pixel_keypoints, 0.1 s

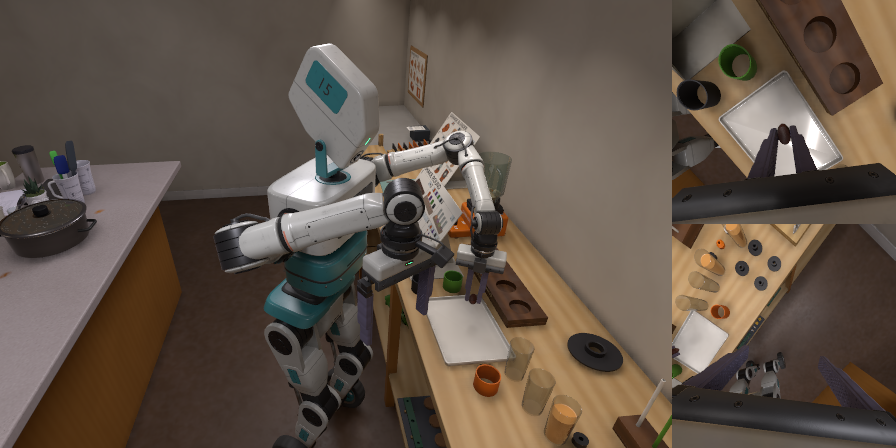R 113 186 796, 2 86 51, -83 30 -47, 128. L 412 219 1249, 2 86 51, 93 17 -33, 23. Base. Camera 932, -2 -86 -51

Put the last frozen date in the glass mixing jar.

R561568500586621500527668500 L649538518648589519636585516 B500500500
